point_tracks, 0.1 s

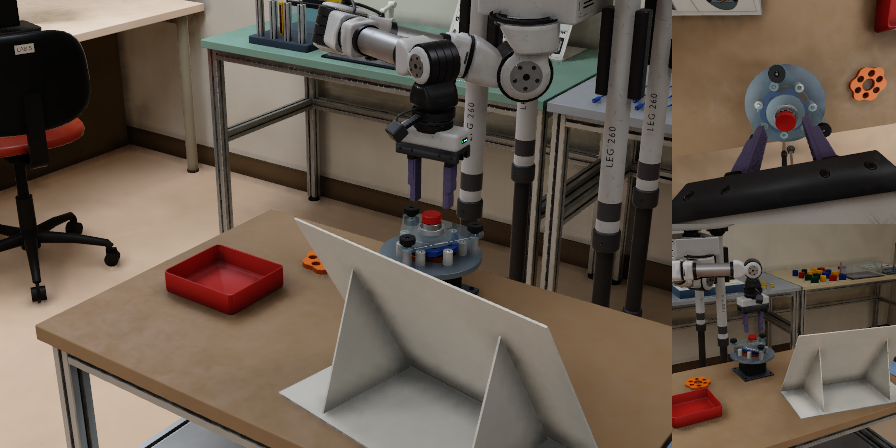R 156 -45 1649, 2 92 40, -83 -21 52, 50. Base. Camera 1591, -1 -92 -40
0: (432.2, 125.6, 1.601)
1: (449.5, 199.9, 1.631)
2: (412.2, 191.5, 1.667)
base: (0.000, 0.000, 0.000)

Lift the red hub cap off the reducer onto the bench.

0: (432.5, 136.4, 1.614)
1: (449.6, 210.0, 1.644)
2: (412.5, 201.4, 1.680)
